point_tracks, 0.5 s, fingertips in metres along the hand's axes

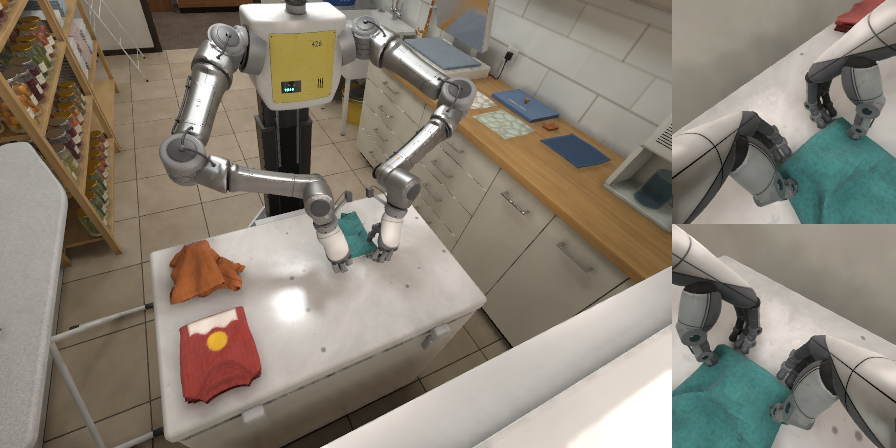R 9 92 972, -3 31 95, 42 87 -27, 35, tips 14 25 134, 25 76 135, 6 76 135, -11 77 131. L 109 72 1001, -36 37 86, -9 -93 36, 34, tips 14 -26 134, 25 -76 135, 6 -76 135, -11 -77 132. Base. Camera 829, 9 -66 -74
0: (339.9, 243.4, 0.857)
1: (334.3, 245.3, 0.979)
2: (341.8, 261.3, 0.964)
3 thumb: (0.014, 0.025, 0.134)
4 index: (0.025, 0.076, 0.135)
5 middle: (0.006, 0.076, 0.135)
6 ring: (-0.011, 0.077, 0.131)
10: (388.6, 232.6, 0.898)
11: (368.4, 237.7, 1.011)
12: (370.7, 254.2, 0.991)
13 thumb: (0.014, -0.026, 0.134)
14 index: (0.025, -0.076, 0.135)
15 middle: (0.006, -0.076, 0.135)
16 ring: (-0.011, -0.077, 0.132)
base: (0.000, 0.000, 0.000)

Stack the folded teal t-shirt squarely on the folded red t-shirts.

0: (339.2, 245.6, 0.865)
1: (333.8, 247.2, 0.986)
2: (341.2, 263.1, 0.971)
3 thumb: (0.015, 0.025, 0.134)
6 ring: (-0.011, 0.076, 0.131)
10: (387.7, 234.6, 0.906)
11: (367.8, 239.4, 1.019)
12: (370.0, 255.9, 0.999)
13 thumb: (0.015, -0.025, 0.134)
16 ring: (-0.011, -0.076, 0.132)
